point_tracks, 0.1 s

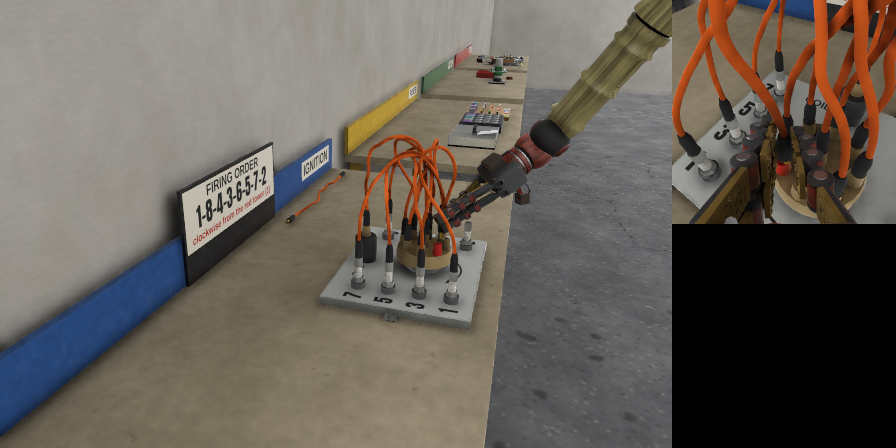R 229 -14 1174, -80 60 -2, -28 -35 89, 13. Base. Camera 572, 1 -93 -37
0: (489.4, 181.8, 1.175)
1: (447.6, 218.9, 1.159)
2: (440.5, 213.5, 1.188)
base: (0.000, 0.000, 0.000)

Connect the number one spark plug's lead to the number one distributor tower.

0: (486.9, 183.2, 1.172)
1: (443.6, 219.3, 1.161)
2: (439.3, 216.0, 1.179)
